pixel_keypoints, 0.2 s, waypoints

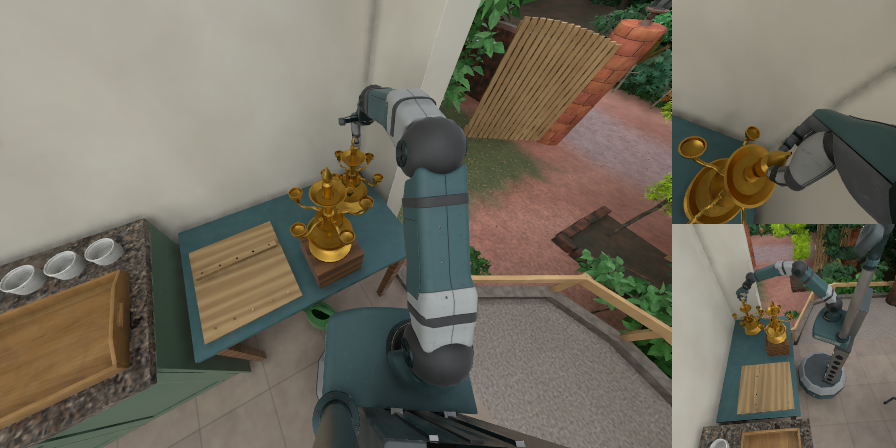R 72 -319 853, -1 56 83, -12 -82 55, 12, tips 15 28 124, 15 65 125, 7 45 63. Base. Head 3 56. Camera 895, 0 -56 -83

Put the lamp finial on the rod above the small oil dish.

R521332509518380512517375504t501513497i502487496m500500500 B500500500
